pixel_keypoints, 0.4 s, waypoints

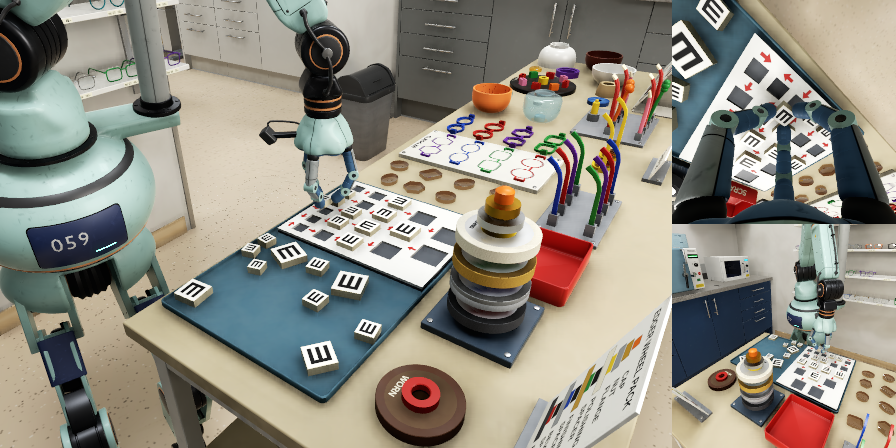R -19 -49 902, 1 86 52, 42 -47 77, 22, tips 0 -19 146, 17 10 146, -16 9 146. Base. Camera 485, -2 -85 -52

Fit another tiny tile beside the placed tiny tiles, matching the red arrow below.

R489366525487465531493456518t500504498i494497497m506497497 B500500500
